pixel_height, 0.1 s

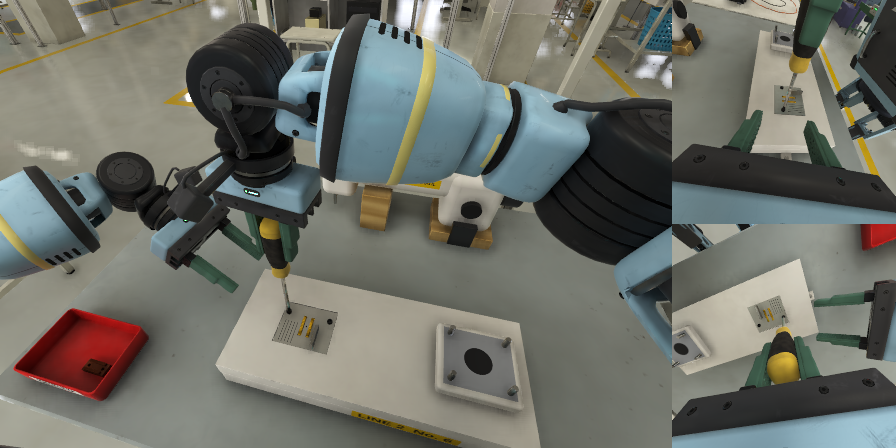R -76 305 269, 0 100 0, -93 0 36, 29. L -145 393 301, 77 52 -35, -41 -1 -91, 59. Base. Head 6 45. Camera 530, 0 70 71, 100 0 0

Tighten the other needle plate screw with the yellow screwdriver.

R276247221500559500471 L242267137 B500500500
